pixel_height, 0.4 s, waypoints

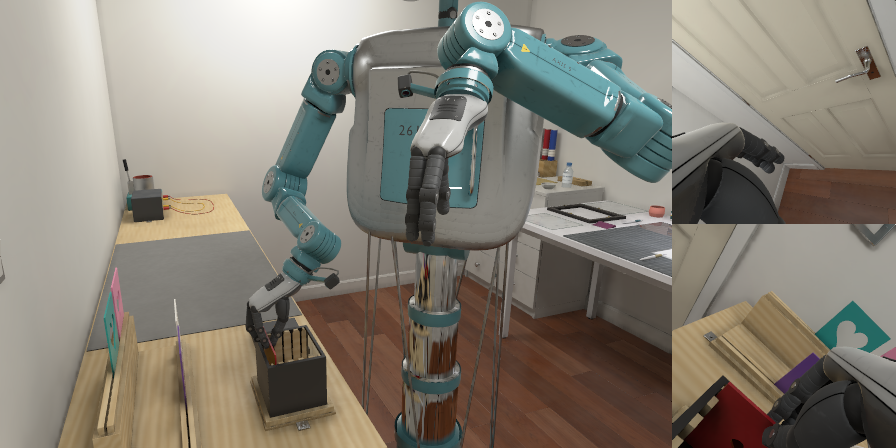R -141 491 854, -6 100 -3, -94 -7 -34, 0, tips 15 38 124, 21 51 126, 4 52 125. L 109 146 528, 0 100 0, 42 0 91, 96, tips 15 12 123, 21 -106 124, 4 -106 125. Base. Camera 635, 0 28 96, 100 1 0

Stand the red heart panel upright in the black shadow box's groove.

R268340143t500499500i500501500m500501500 L431216489 B500500500
